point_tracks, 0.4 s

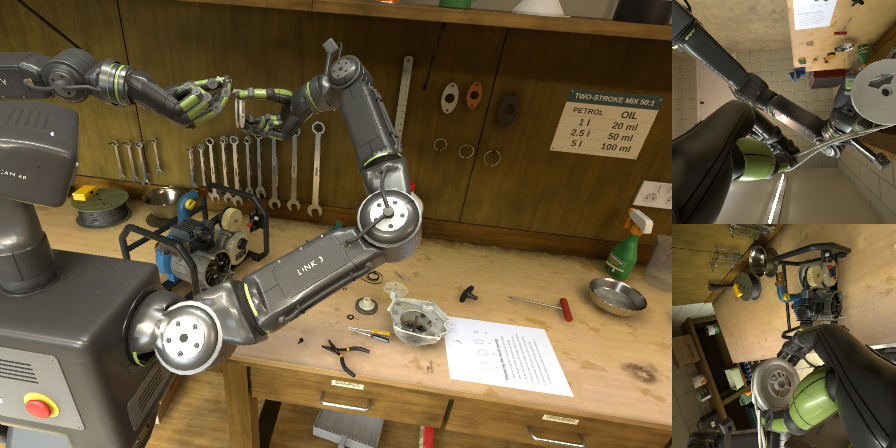R -180 -224 802, -99 1 -12, -11 43 90, 61, tips 14 6 124, 24 82 125, 6 82 125, -10 43 56, -22 41 51. L -183 -226 666, 87 -47 12, -47 -88 -6, 0, tips 15 -42 126, 24 -50 126, 6 -48 125, -10 -42 57, -22 -41 52. Camera 770, 7 -86 -50
0: (304.8, 111.1, 0.816)
1: (241.8, 94.9, 0.765)
2: (245.6, 122.9, 0.838)
3: (0.014, 0.006, 0.124)
4: (0.024, 0.082, 0.125)
5: (0.006, 0.082, 0.125)
6: (-0.010, 0.043, 0.056)
7: (-0.022, 0.041, 0.051)
10: (155.3, 117.2, 0.652)
11: (220.2, 79.4, 0.665)
12: (226.1, 90.4, 0.667)
13: (0.015, -0.042, 0.126)
14: (0.024, -0.050, 0.126)
15: (0.006, -0.048, 0.125)
16: (-0.010, -0.042, 0.057)
17: (-0.022, -0.041, 0.052)

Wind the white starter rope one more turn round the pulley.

0: (305.0, 111.1, 0.817)
1: (242.4, 97.8, 0.772)
2: (245.5, 120.6, 0.831)
3: (0.016, 0.028, 0.122)
4: (0.023, 0.073, 0.124)
5: (0.006, 0.072, 0.123)
10: (167.9, 145.3, 0.687)
11: (228.0, 107.8, 0.680)
12: (234.1, 118.8, 0.687)
13: (0.016, -0.055, 0.122)
14: (0.022, -0.043, 0.124)
15: (0.006, -0.045, 0.124)
17: (-0.021, -0.041, 0.052)
